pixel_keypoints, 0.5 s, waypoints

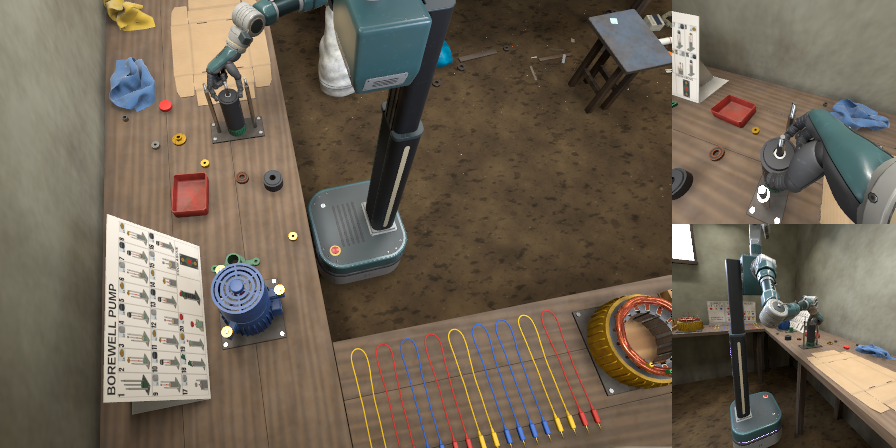R -326 -381 1357, 8 82 57, -98 17 -11, 38, tips 15 7 124, 14 75 125, 6 45 63, -10 43 56, -22 42 51. Base. Camera 2036, 3 -43 -90

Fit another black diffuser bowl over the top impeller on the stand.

R381246502402306503379310502t500496500i500504500m500500500r500500500l500500500 B500500500
